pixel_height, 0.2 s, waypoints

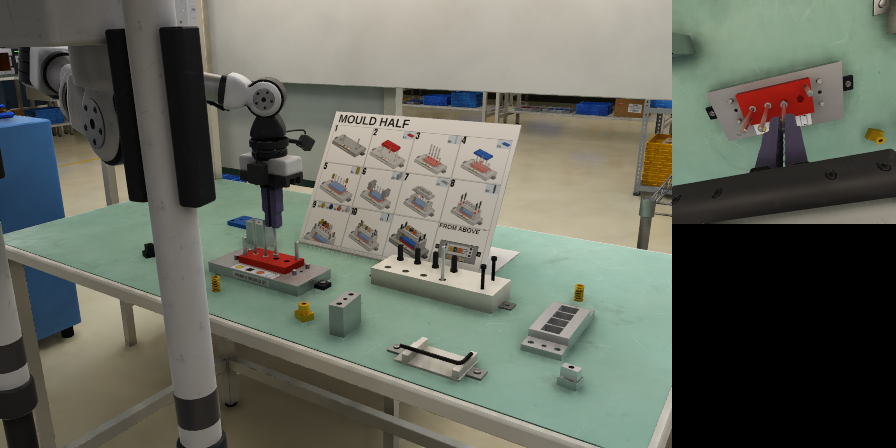R -122 343 1117, 1 100 0, 81 0 -58, 5. Base. Camera 452, -1 30 95, 100 2 0

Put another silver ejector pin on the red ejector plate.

R273221106499500499495 B500500500
